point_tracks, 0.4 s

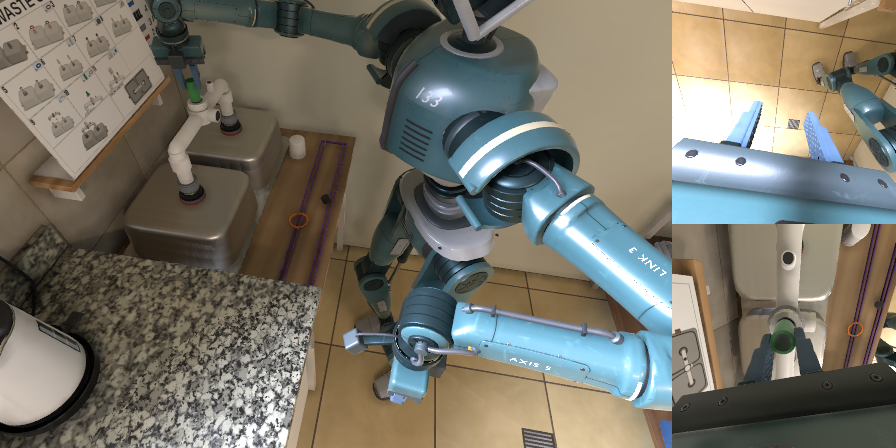R -376 -363 990, -4 51 86, 100 -5 7, 26. L 105 246 614, -3 64 77, 27 -74 62, 53. Base. Camera 927, 2 -64 -77
0: (174.9, 40.0, 0.887)
1: (180.7, 83.0, 0.988)
2: (199.0, 82.6, 0.992)
10: (414.2, 347.2, 0.522)
11: (404.1, 354.6, 0.637)
12: (396.5, 399.6, 0.592)
base: (0.000, 0.000, 0.000)

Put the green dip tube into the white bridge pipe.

0: (177.9, 49.8, 0.904)
1: (185.9, 91.0, 1.006)
2: (198.9, 90.6, 1.009)
10: (414.1, 347.1, 0.522)
11: (404.1, 354.5, 0.637)
12: (396.4, 399.5, 0.592)
